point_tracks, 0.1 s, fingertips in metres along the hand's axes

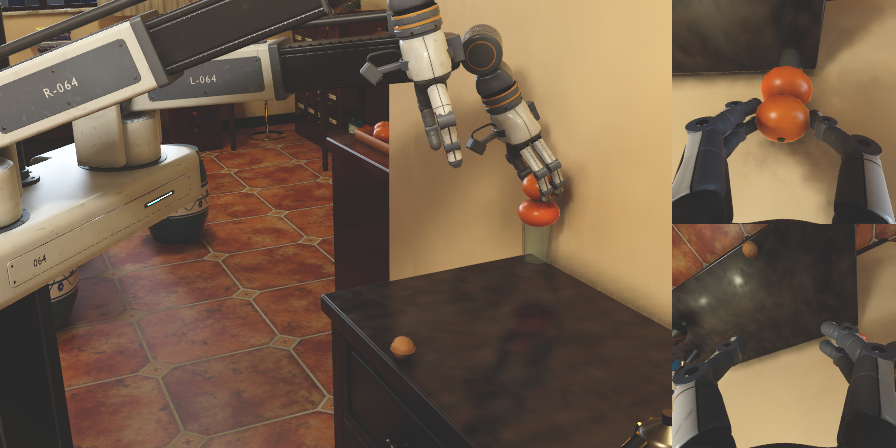R 144 -101 1050, 28 90 32, -2 -33 94, 81, tips 0 -50 145, 12 48 147, -12 49 147. L 328 -62 1314, 45 82 35, -26 -25 93, 48, tips 0 33 146, 12 -31 146, -12 -33 146. Camera 522, -2 -94 -33
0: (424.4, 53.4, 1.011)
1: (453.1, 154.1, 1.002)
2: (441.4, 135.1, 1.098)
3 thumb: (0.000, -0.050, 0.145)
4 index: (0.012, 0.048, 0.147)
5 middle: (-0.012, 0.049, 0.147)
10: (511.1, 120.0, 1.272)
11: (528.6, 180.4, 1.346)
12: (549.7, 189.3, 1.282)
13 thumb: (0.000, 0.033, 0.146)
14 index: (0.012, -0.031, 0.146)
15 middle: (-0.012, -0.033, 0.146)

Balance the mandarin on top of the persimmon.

0: (424.3, 53.4, 1.011)
1: (453.1, 154.1, 1.002)
2: (441.4, 135.0, 1.098)
4 index: (0.012, 0.049, 0.147)
10: (511.0, 120.5, 1.272)
11: (530.6, 181.7, 1.339)
12: (547.2, 188.7, 1.289)
13 thumb: (0.000, 0.029, 0.145)
14 index: (0.012, -0.028, 0.146)
15 middle: (-0.012, -0.030, 0.146)
